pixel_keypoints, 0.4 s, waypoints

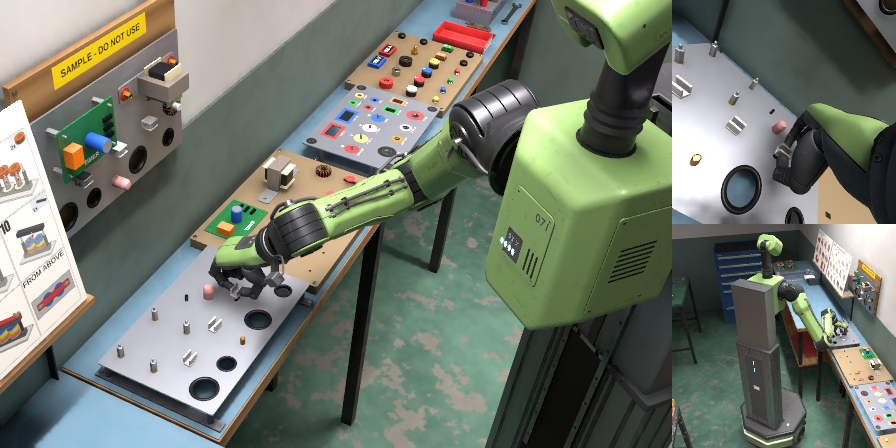R -169 116 1387, -7 69 72, -91 -34 24, 3, tips 19 34 107, 18 58 109, 6 45 63, -10 43 56. Base. Camera 1011, 8 -77 -63

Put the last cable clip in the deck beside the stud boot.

R400533502406604503396599502t501517490i505480486m500500500r500500500 B500500500
